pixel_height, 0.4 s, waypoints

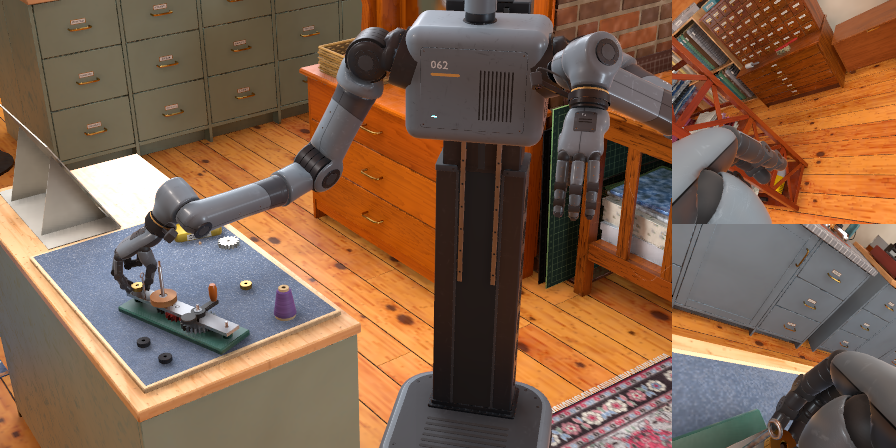R -459 1025 1753, 0 100 0, -100 0 0, 19, tips 18 29 123, 25 65 124, 6 65 124, -13 40 62. L 353 653 1367, 1 100 0, 28 0 96, 96, tips 17 13 122, 29 -106 123, 6 -107 125, -18 -107 121. Base. Camera 1094, -1 45 89, 100 3 0

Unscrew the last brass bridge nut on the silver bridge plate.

R136283069500399500485t500510497i500498500m500496499r500500496 L568192442500500500500 B500500500
